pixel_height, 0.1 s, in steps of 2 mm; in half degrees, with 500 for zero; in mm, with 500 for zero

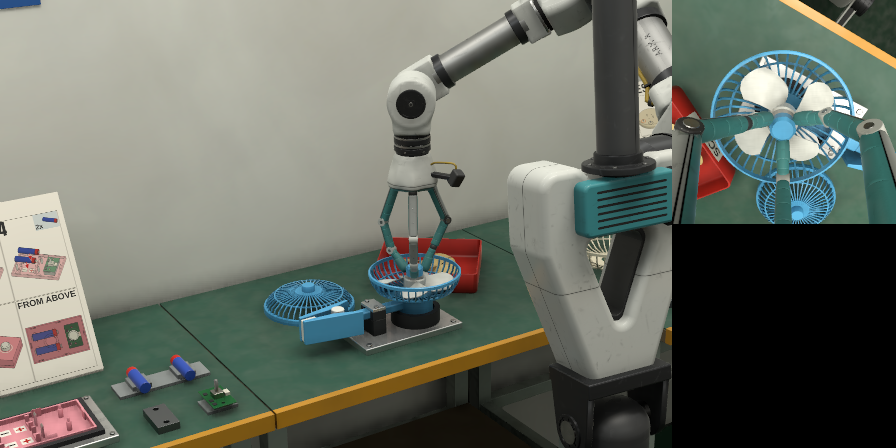R 102 717 1746, 0 100 0, -90 0 -44, 24, tips 0 -19 199, 15 9 199, -16 8 199. Camera 1624, -1 34 94, 100 4 0

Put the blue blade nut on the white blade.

R414267453500437499502t500499500i502500500m500500500
